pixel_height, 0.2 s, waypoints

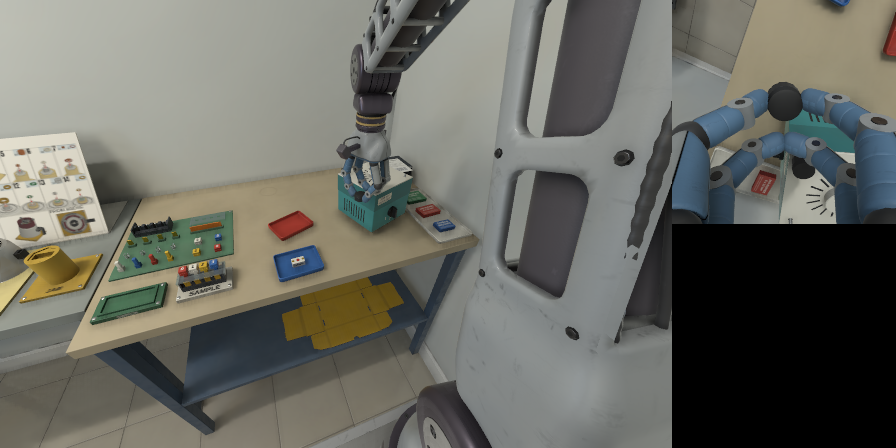R 70 310 513, 0 100 1, -73 0 69, 21, tips 19 -17 146, 18 20 147, -18 5 142, -18 -6 142. Base. Head -19 39. Camera 503, 0 63 78, 100 0 0

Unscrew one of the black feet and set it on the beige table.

R359204160499535500485t500516493i498473488m500489495r500512494 B500500500
